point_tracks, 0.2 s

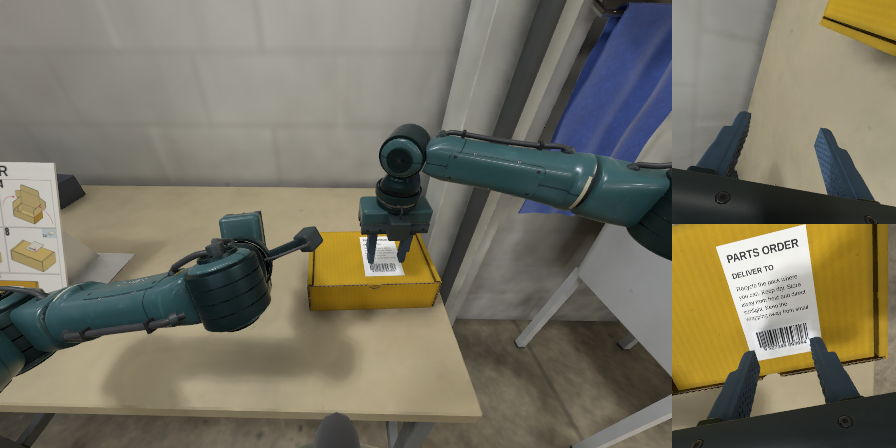R 95 59 507, -1 77 63, 100 -2 5, 47. L -134 27 449, -18 -15 97, 10 98 17, 60. Base. Head 0 37. Camera 467, 0 -80 -60
0: (394.8, 202.0, 0.431)
1: (367.5, 254.8, 0.506)
2: (402.6, 253.8, 0.509)
10: (244.0, 259.7, 0.333)
11: (258.4, 262.1, 0.456)
12: (251.4, 215.9, 0.443)
base: (0.000, 0.000, 0.000)
head: (0.002, 0.647)

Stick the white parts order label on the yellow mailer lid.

0: (411.4, 185.3, 0.405)
1: (375.3, 245.0, 0.476)
2: (419.7, 240.4, 0.488)
10: (244.0, 259.8, 0.332)
11: (258.4, 262.0, 0.456)
12: (251.4, 215.9, 0.442)
